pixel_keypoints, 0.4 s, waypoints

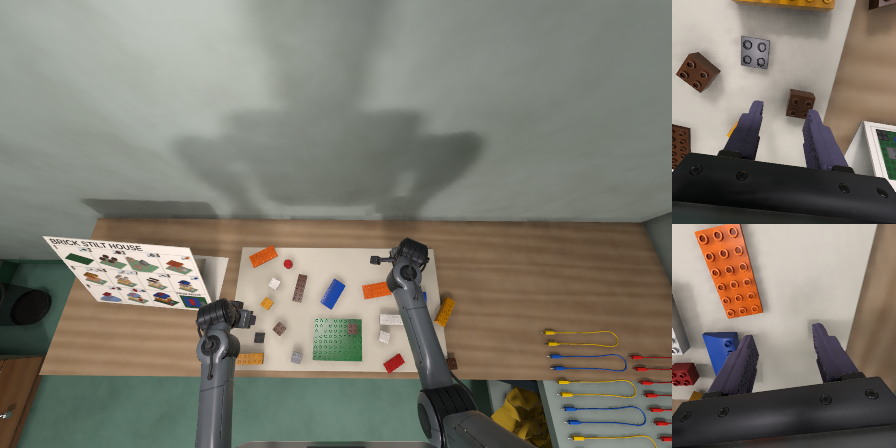R 202 157 901, 0 38 93, -18 -91 37, 61. L -293 304 843, 1 38 93, -100 -8 4, 46. Base. Head 0 68. Camera 1765, 0 -37 -93

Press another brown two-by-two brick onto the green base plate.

R566554500561585500555550500 L389638518393638515413641516 B500500500 E500500
